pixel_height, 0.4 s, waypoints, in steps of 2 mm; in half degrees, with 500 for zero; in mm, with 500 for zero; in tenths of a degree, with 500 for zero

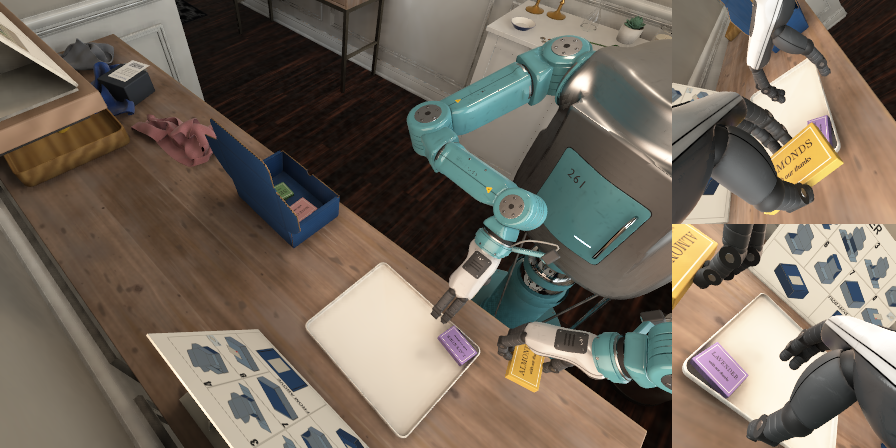R 260 671 318, 0 100 0, -75 0 -66, 74, tips 15 3 125, 21 92 125, 4 92 125. L 348 637 201, 0 100 0, 88 0 -47, 44, tips 15 -14 124, 22 -73 126, 4 -74 125. Base. Camera 1575, 2 80 60, 100 -3 0

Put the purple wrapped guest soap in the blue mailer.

R463322448500519501502t500498500i499500500m500500500 L587389476500529499485t503476496i499515497m500509498 B500500500
